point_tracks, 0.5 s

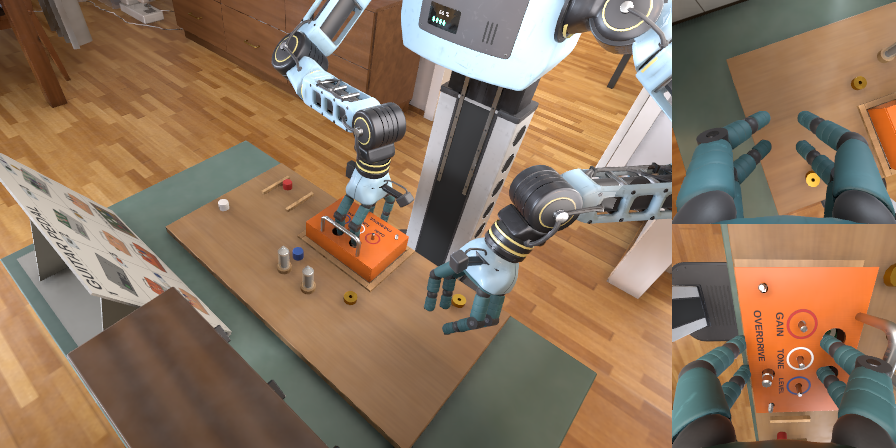R 54 -1 850, -7 72 69, -67 48 -56, 72, tips 19 -44 131, 19 44 131, -19 44 131, -19 -44 131. L 171 136 649, -42 76 49, -45 -64 62, 28, tips 19 22 131, 19 -22 131, -19 -22 131, -19 22 131. Base. Camera 665, 5 -71 -71
0: (370.0, 174.4, 0.767)
1: (376.7, 211.8, 0.876)
2: (347.1, 233.9, 0.824)
3: (0.019, -0.044, 0.131)
4: (0.019, 0.044, 0.131)
5: (-0.019, 0.044, 0.131)
6: (-0.019, -0.044, 0.131)
10: (495.2, 255.2, 0.590)
11: (438.0, 300.8, 0.664)
12: (457.2, 325.0, 0.634)
13: (0.019, 0.022, 0.131)
14: (0.019, -0.022, 0.131)
15: (-0.019, -0.022, 0.131)
16: (-0.019, 0.022, 0.131)
base: (0.000, 0.000, 0.000)

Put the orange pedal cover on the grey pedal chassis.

0: (369.9, 175.0, 0.769)
1: (378.0, 211.3, 0.880)
2: (345.4, 235.6, 0.823)
3: (0.019, -0.049, 0.131)
4: (0.019, 0.049, 0.131)
5: (-0.019, 0.049, 0.131)
6: (-0.019, -0.049, 0.131)
10: (495.1, 255.0, 0.591)
11: (437.9, 300.6, 0.664)
12: (457.2, 324.9, 0.634)
